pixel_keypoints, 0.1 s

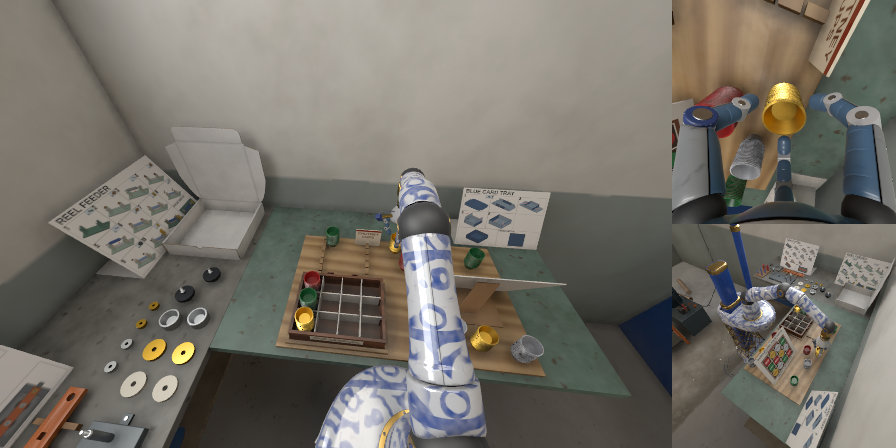R 233 50 908, 0 73 68, 31 -64 70, 65, tips 0 -40 147, 35 20 147, -35 20 147. Base. Camera 1567, 0 -73 -68

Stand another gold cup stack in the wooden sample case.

R566484505559530509562510500t500505500i496498500m504497500 B500500500
